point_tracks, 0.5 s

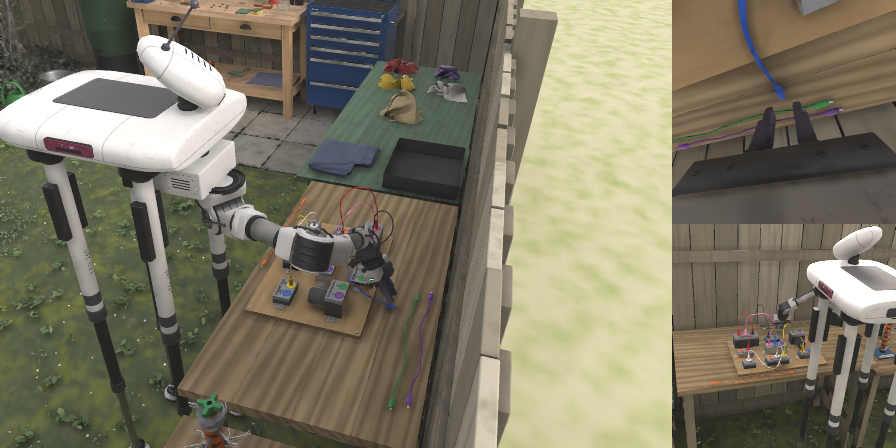R 174 224 1676, 45 82 35, 36 -52 77, 26. Base. Camera 1984, 4 -82 -57
0: (374.1, 264.0, 1.635)
1: (388.3, 299.0, 1.658)
2: (392.4, 289.9, 1.694)
base: (0.000, 0.000, 0.000)

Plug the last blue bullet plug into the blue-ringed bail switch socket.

0: (372.3, 267.8, 1.640)
1: (387.9, 301.9, 1.665)
2: (391.3, 292.6, 1.701)
